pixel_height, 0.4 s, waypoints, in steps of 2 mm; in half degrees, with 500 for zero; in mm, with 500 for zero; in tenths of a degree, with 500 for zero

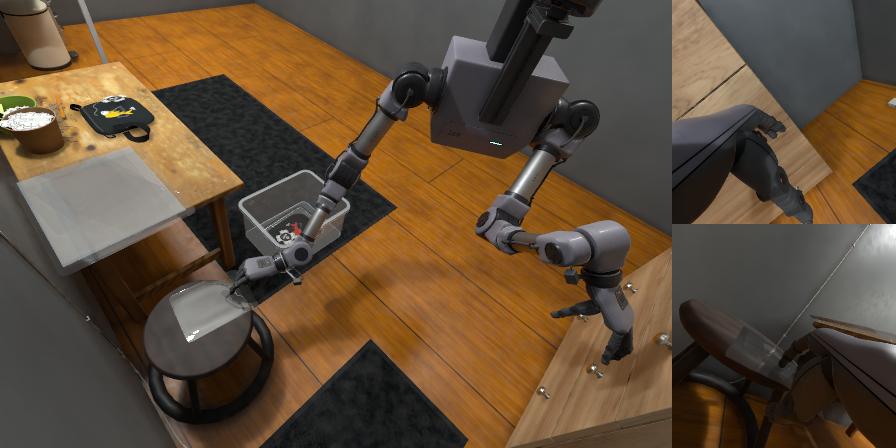R -181 953 522, -56 79 -26, -72 -62 -32, 34, tips 15 14 125, 24 81 125, 5 44 74, -11 40 67, -27 38 60. L 621 615 280, -1 100 -8, -58 5 81, 96, tips 15 12 123, 26 -105 124, 5 -106 125, -16 -106 122, -40 -102 103. Base. Camera 1249, 10 75 66, 99 -13 0

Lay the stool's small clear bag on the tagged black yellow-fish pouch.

R245286149496500509493t500505500i500497501m500500500r500500500l500500500 L581334317 B500501500
